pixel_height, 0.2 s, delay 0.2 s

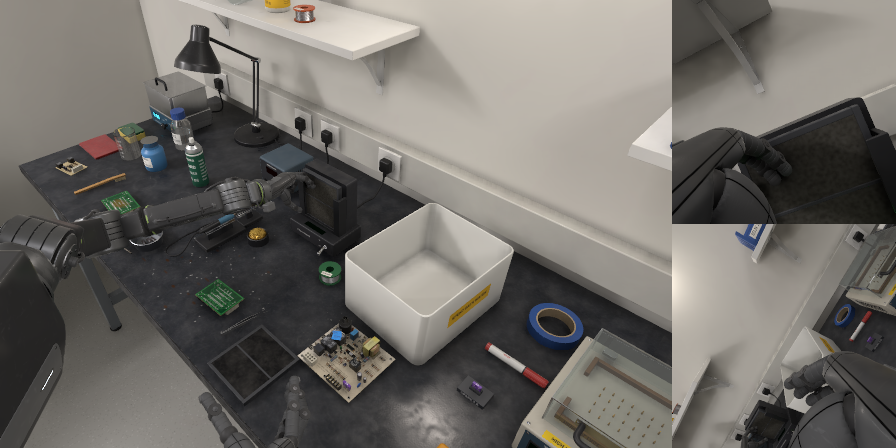R -97 474 289, -34 -13 93, 88 31 36, 81, tips 13 -10 103, 18 89 104, 3 90 105, -11 90 102, -24 88 86. L -90 710 989, 59 77 25, -40 55 -74, 56, tips 13 -5 105, 20 -74 105, 6 -74 105, -8 -34 55, -18 -33 50. Camera 858, -1 63 78, 100 1 0

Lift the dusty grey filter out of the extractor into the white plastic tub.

R252393384 L319177194529511514499t500499500i500500500m500500500r500500500l500500500
